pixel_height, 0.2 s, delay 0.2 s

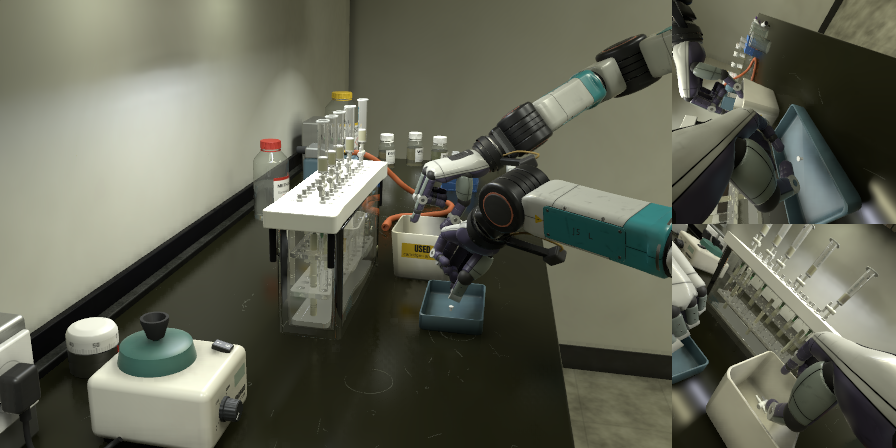R 165 346 1153, -31 95 -4, -94 -31 -11, 20, tips 15 20 122, 15 75 123, 6 36 87, -9 31 78, -18 32 70. L 174 411 978, -43 90 5, -12 0 -99, 1, tips 18 -33 104, 18 -63 105, 7 -36 86, -9 -31 78, -18 -32 70. Camera 441, 0 29 96, 100 -1 0

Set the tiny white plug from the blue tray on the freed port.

R430219095500500500501t500500500i500501500m500500500r500500500l500500500 L449296026500500500499t500500500i499500500m500500500r500500499l501500501
